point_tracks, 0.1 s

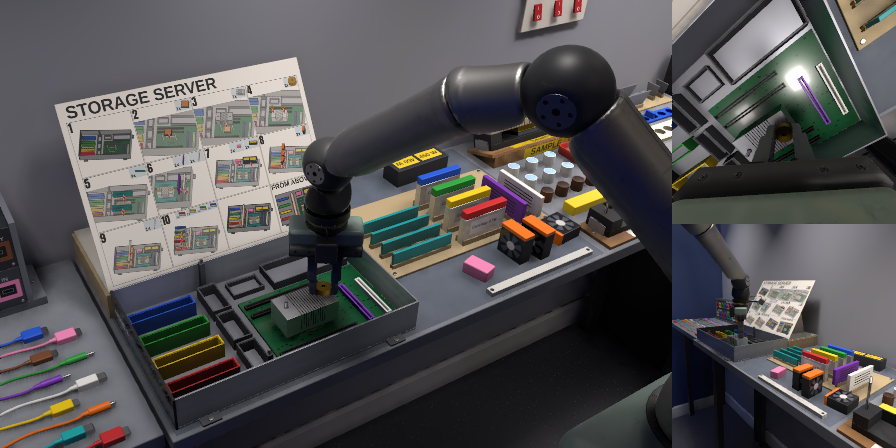R -20 97 1182, -5 82 57, 100 2 5, 23. Camera 825, 4 -82 -57
0: (325.5, 222.3, 1.113)
1: (309.1, 283.9, 1.180)
2: (336.1, 284.4, 1.183)

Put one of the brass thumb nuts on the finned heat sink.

0: (325.6, 223.9, 1.115)
1: (313.5, 282.6, 1.188)
2: (332.6, 289.0, 1.177)
